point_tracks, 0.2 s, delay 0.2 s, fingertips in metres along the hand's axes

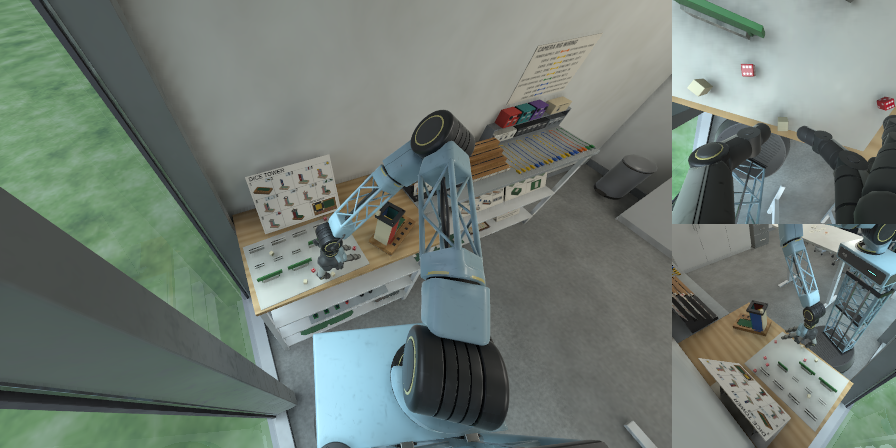R -14 203 1135, 4 57 82, 74 -57 35, 35, tips 0 -30 176, 30 124 157, 0 28 178, -30 125 157. Camera 1088, 0 -60 -80
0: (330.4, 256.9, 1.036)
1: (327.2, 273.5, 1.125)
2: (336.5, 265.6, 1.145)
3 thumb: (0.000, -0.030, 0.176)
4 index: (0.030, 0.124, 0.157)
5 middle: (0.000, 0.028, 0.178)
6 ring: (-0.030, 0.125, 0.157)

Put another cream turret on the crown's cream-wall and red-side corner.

0: (330.5, 259.3, 1.053)
1: (329.6, 273.5, 1.146)
2: (334.3, 269.5, 1.156)
3 thumb: (0.000, -0.017, 0.174)
4 index: (0.030, 0.122, 0.159)
5 middle: (0.000, 0.011, 0.175)
6 ring: (-0.030, 0.123, 0.159)
